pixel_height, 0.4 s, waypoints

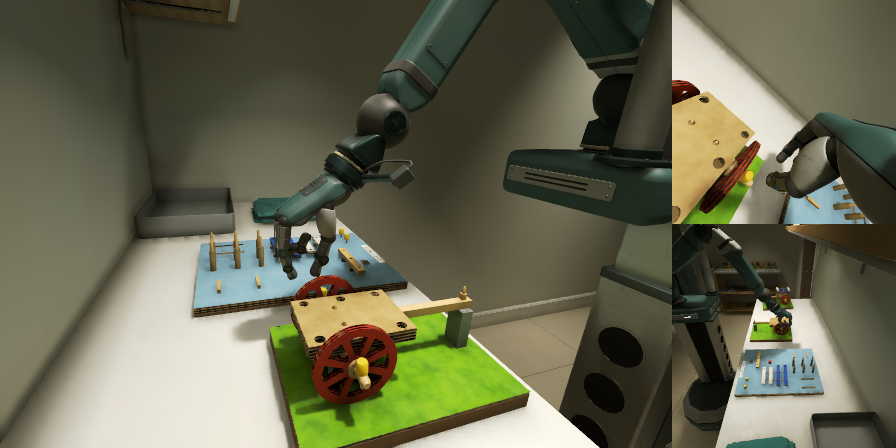R -37 210 441, 0 100 0, -95 0 -31, 8, tips 15 30 125, 16 64 126, 6 44 74. Base. Camera 326, 1 30 95, 100 -5 0

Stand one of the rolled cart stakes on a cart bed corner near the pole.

R240238123501520500501t500501500i500499500m500500500 B500500500
